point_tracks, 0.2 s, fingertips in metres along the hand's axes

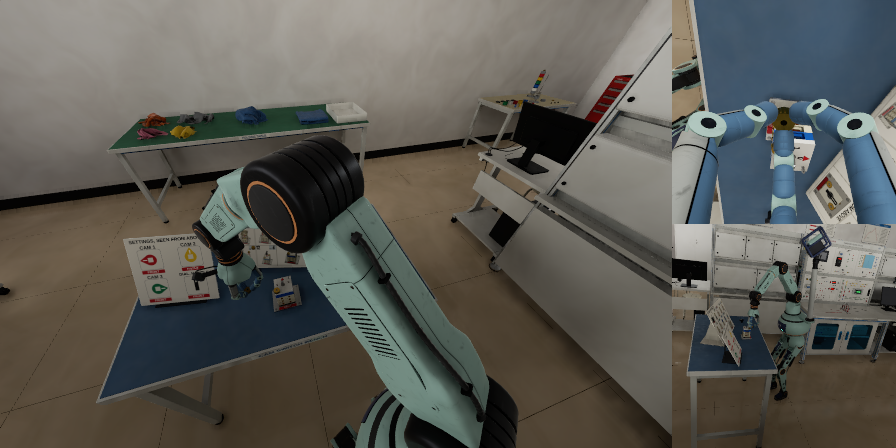R -268 194 672, -1 73 68, 11 -67 73, 13, tips 0 -15 146, 12 7 146, -14 8 147. Base. Camera 748, 0 -74 -68
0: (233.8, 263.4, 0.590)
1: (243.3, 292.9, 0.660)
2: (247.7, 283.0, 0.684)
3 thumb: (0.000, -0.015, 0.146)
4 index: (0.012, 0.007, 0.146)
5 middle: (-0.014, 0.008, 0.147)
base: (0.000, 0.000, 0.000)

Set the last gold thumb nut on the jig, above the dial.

0: (257.1, 252.1, 0.620)
1: (266.0, 279.7, 0.694)
2: (265.9, 274.2, 0.709)
3 thumb: (0.000, -0.008, 0.143)
4 index: (0.004, 0.003, 0.142)
5 middle: (-0.005, 0.003, 0.143)
